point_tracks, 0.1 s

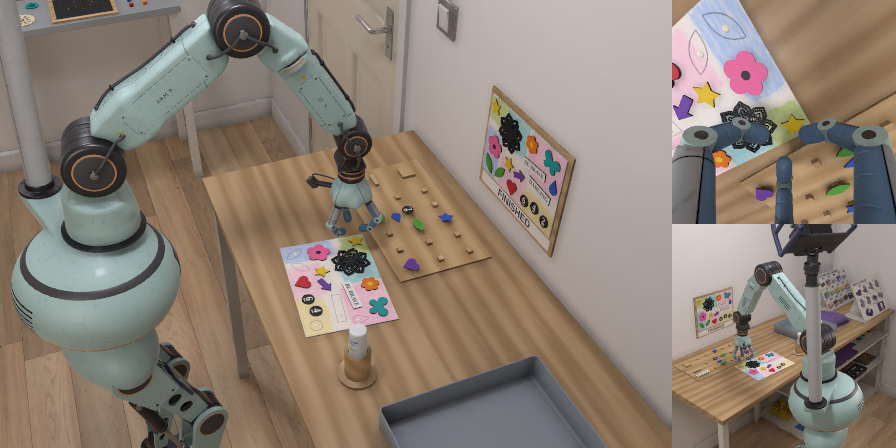R 34 10 1702, 0 76 65, 73 -45 52, 36, tips 0 -26 133, 22 13 132, -22 13 133. Base. Camera 1968, -1 -76 -65
0: (350.3, 185.9, 1.624)
1: (341.1, 233.0, 1.687)
2: (358.4, 222.0, 1.716)
3: (0.000, -0.026, 0.133)
4: (0.022, 0.013, 0.132)
5: (-0.022, 0.013, 0.133)
base: (0.000, 0.000, 0.000)

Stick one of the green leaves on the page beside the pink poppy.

0: (359.2, 178.8, 1.642)
1: (349.1, 224.6, 1.708)
2: (368.4, 215.5, 1.732)
4: (0.022, 0.012, 0.132)
